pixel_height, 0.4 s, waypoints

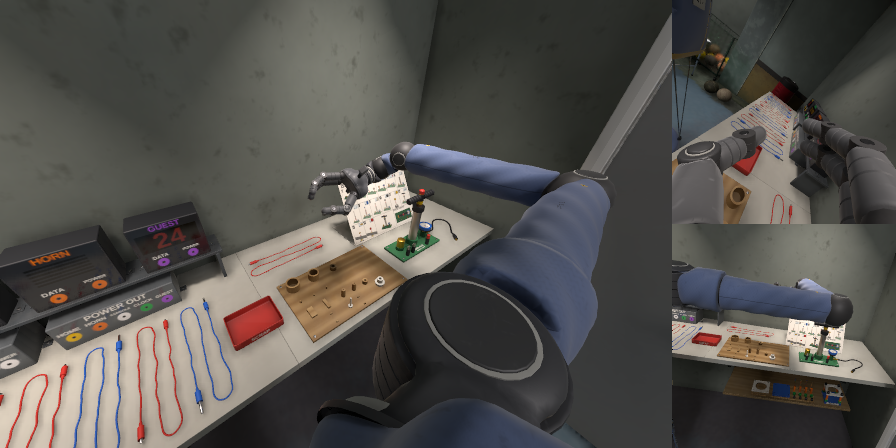R -47 344 644, -77 16 -61, -59 -55 59, 45, tips 0 -35 177, 15 33 178, -15 33 178. Base. Head -57 33. Camera 701, 0 55 83, 100 0 0

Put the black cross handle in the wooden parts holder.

R359193344511524471501t500500500i500500500m500500500 B500500500
